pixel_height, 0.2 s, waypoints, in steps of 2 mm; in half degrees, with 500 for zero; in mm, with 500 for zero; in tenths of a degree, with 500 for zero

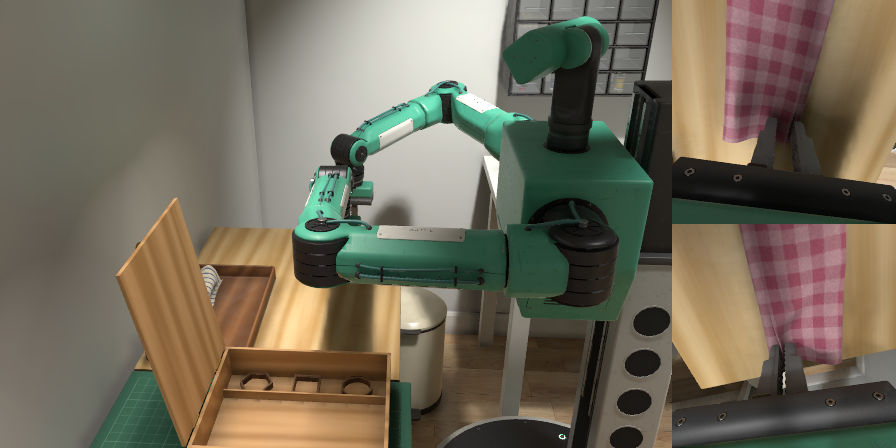R 21 767 1538, 1 100 0, -99 1 17, 4. L -16 767 1340, 1 100 0, 99 -1 -16, 17. Base. Camera 1575, -1 44 90, 100 2 0

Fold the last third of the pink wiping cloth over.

R351227402499500500519 L337266402500500500507 B500500500
